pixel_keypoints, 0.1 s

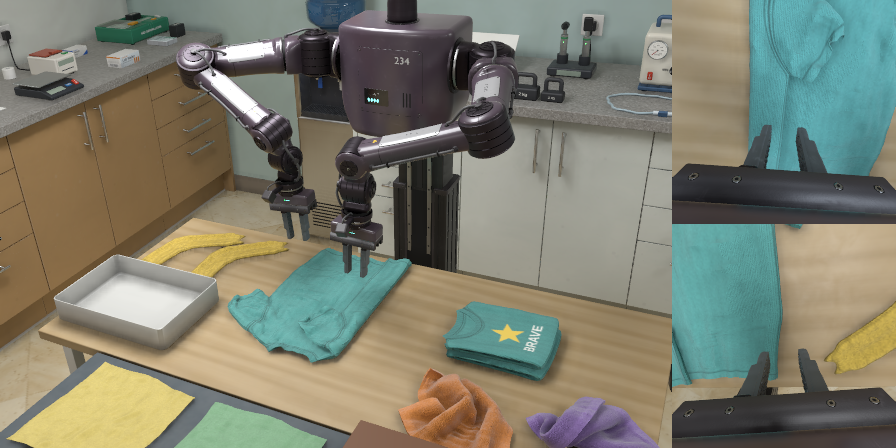R -96 26 1852, 13 89 43, -89 -10 45, 34. L 46 104 1687, 0 89 46, -89 -22 41, 30. Base. Camera 985, -5 -88 -47

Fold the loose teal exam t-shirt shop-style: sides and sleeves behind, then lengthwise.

R441455490456522492437516491 L524487517515551518533558518 B500500500
